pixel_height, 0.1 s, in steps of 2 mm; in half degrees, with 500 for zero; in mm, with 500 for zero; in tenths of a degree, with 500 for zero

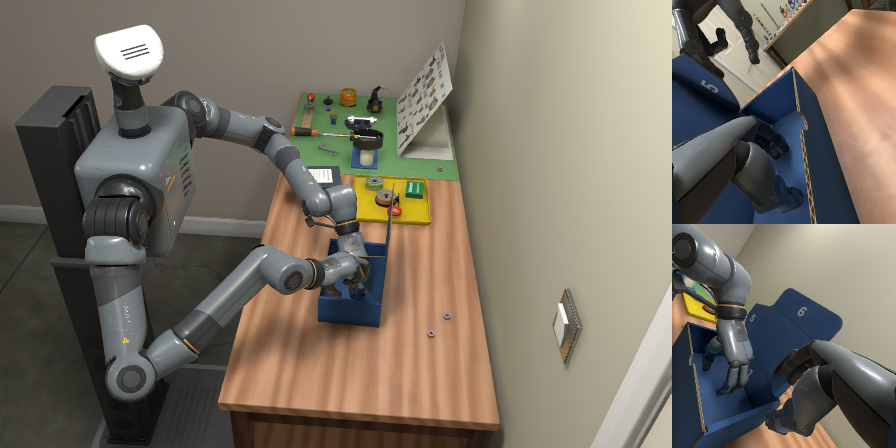R 55 948 1020, 35 90 24, 75 -43 51, 48, tips 17 14 124, 27 79 125, 6 79 125, -13 40 66. L 71 1073 1156, 13 99 2, -26 2 97, 53, tips 17 -12 124, 27 -82 124, 6 -82 124, -13 -40 67. Base. Camera 1893, 2 61 80, 100 -3 0

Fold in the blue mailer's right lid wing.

R338291472496505508491t500505500i500495500m500496500r500500499 L350287400497500501511t506504501i501490500m500494500r500500500 B500500500
